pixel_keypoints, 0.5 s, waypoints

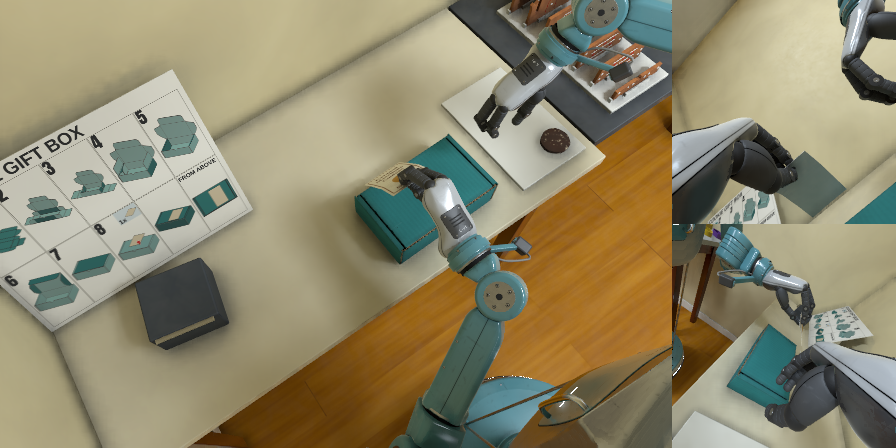R 285 -168 875, 6 41 91, -91 40 -12, 30, tips 15 24 124, 21 69 126, 4 69 125. L 119 -67 817, -44 -41 80, 35 74 58, 0, tips 16 -40 124, 21 -52 125, 5 -53 124. Base. Camera 900, -6 -41 -91

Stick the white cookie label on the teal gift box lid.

R685279500681341500653359499t500500500i500499499m500500500 L648469548603434545599417543t501496499i500504499m500501500 B500500500
